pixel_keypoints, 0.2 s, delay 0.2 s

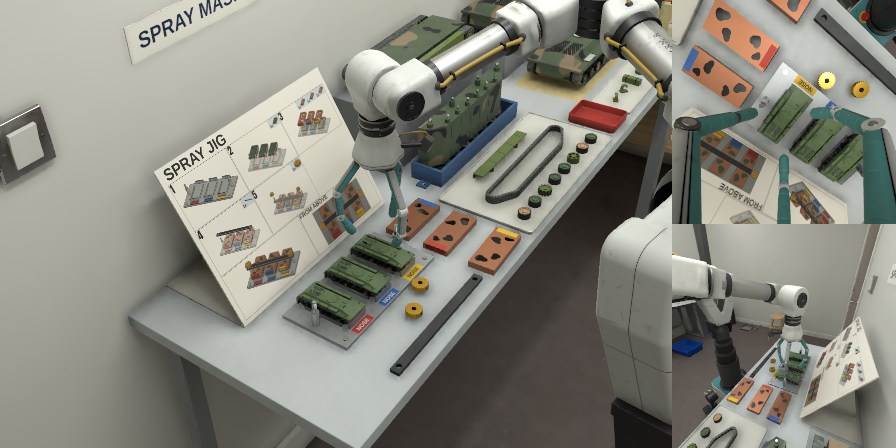R 78 6 1396, 6 79 61, -50 55 -67, 84, tips 0 -48 199, 41 24 199, -42 24 199. Base. Camera 1745, -5 -79 -61

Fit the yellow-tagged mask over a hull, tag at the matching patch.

R609416495596475500620527490t500500500i501500500m500500500 B500500500
